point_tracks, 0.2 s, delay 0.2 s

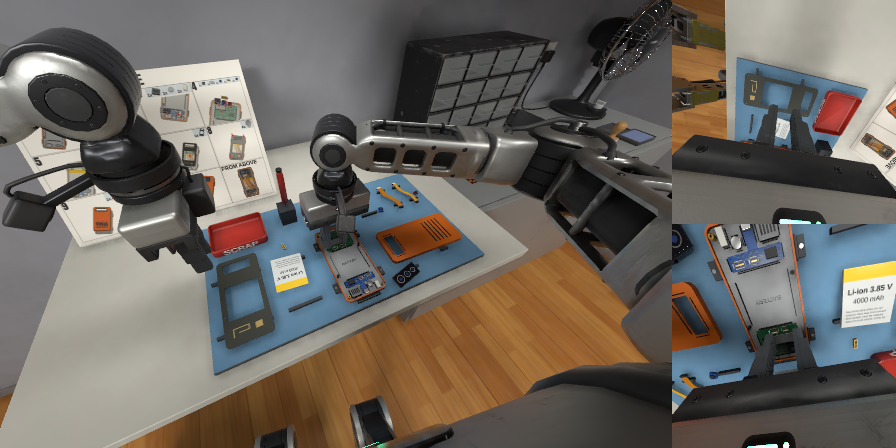R -2 30 488, 0 68 74, -92 30 -27, 25. L -182 43 328, 0 68 74, -40 -68 62, 19. Base. Head -15 47. Camera 410, 0 -68 -74
0: (333.8, 191.7, 0.399)
1: (344.3, 234.3, 0.494)
2: (323.7, 241.4, 0.482)
10: (150.7, 184.0, 0.240)
11: (199.5, 244.0, 0.340)
12: (201.2, 265.7, 0.316)
base: (0.000, 0.000, 0.000)
head: (-0.260, 0.828)

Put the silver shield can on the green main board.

0: (333.8, 192.0, 0.400)
1: (347.7, 233.4, 0.496)
2: (320.3, 242.8, 0.480)
head: (-0.262, 0.828)
